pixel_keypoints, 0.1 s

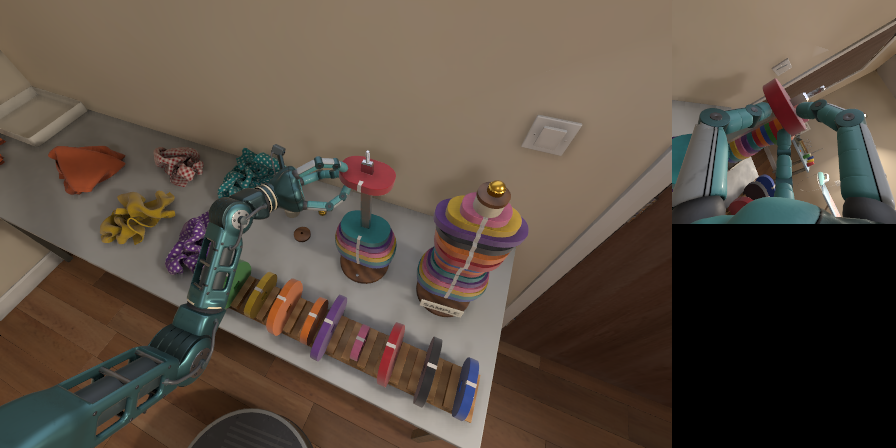R 14 -100 693, 97 -24 3, 13 41 -90, 33, tips 0 -26 151, 22 13 150, -20 12 150. Base. Camera 1692, -6 -57 -82

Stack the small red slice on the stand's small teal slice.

R454469553504443554509456550t500493502i506503502m492504502 B500500500
